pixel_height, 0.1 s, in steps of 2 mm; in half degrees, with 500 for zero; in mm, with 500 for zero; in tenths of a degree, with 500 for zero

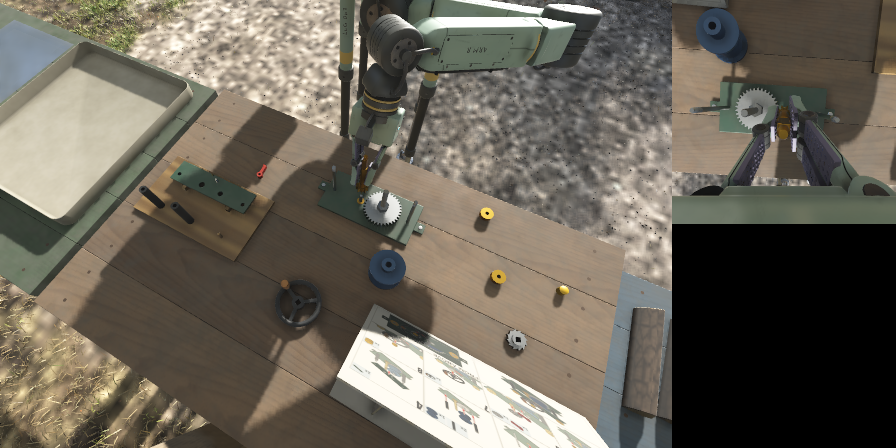R 44 555 364, -15 93 -33, -91 0 41, 13. Base. Camera 1496, -2 91 41, 100 2 0

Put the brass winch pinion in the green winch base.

R362180459500500500487 B500500500
